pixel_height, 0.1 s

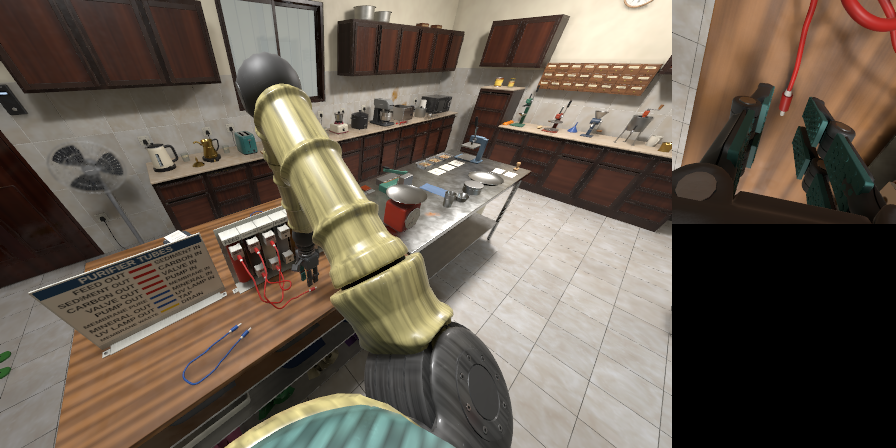R -111 740 621, 1 100 -1, -69 1 72, 30. Base. Head -54 36. Camera 845, 0 59 80, 100 0 0

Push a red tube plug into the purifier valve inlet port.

R309278098500499501500 B500500500
